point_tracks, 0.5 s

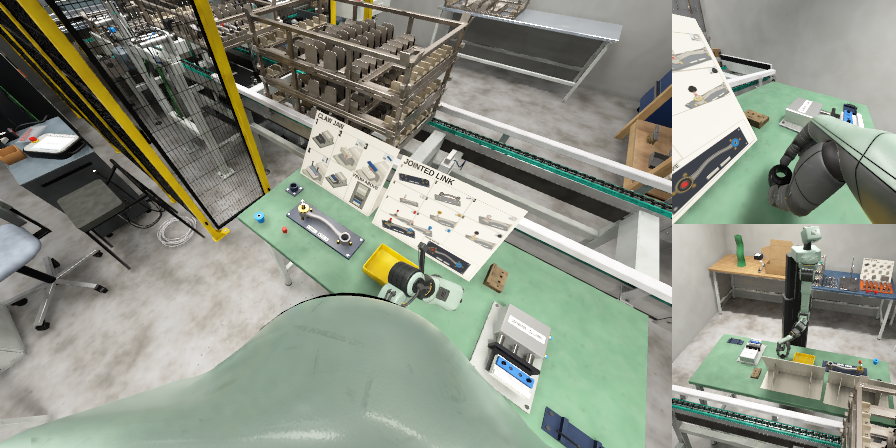R 343 205 768, 23 17 96, 88 40 -28, 20, tips 20 28 149, 20 82 150, 8 53 80, -13 50 71. Base. Camera 1674, 0 -57 -82
0: (447.4, 289.1, 0.653)
1: (432.9, 282.4, 0.774)
2: (445.0, 288.1, 0.762)
3: (0.020, 0.028, 0.149)
4: (0.020, 0.082, 0.150)
5: (0.008, 0.053, 0.080)
6: (-0.013, 0.050, 0.071)
base: (0.000, 0.000, 0.000)

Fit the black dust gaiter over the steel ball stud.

0: (450.3, 282.4, 0.630)
1: (436.5, 277.3, 0.749)
2: (444.4, 280.7, 0.742)
3: (0.021, 0.034, 0.148)
4: (0.021, 0.076, 0.149)
5: (0.008, 0.053, 0.081)
